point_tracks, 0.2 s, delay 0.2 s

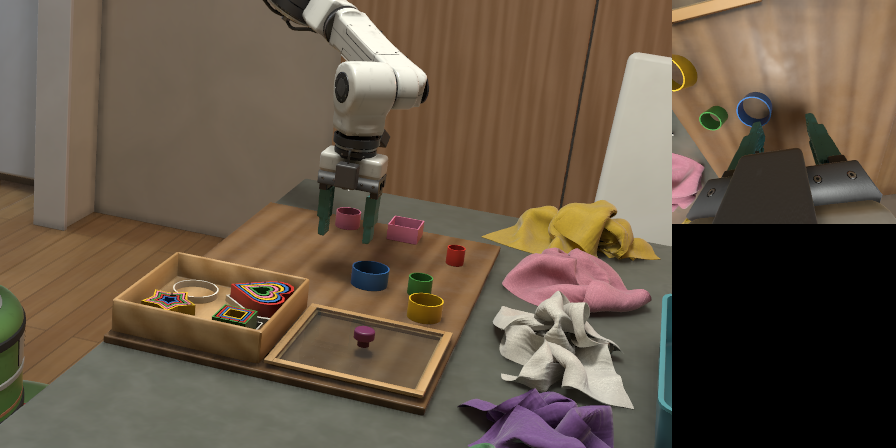R 15 9 1721, -11 94 32, -96 -19 23, 60. Base. Camera 643, 11 -94 -32
0: (353.9, 153.9, 1.683)
1: (370.0, 233.9, 1.712)
2: (320.2, 224.0, 1.730)
base: (0.000, 0.000, 0.000)

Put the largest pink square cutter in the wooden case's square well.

0: (387.4, 140.3, 1.784)
1: (402.1, 216.0, 1.814)
2: (354.8, 206.9, 1.832)
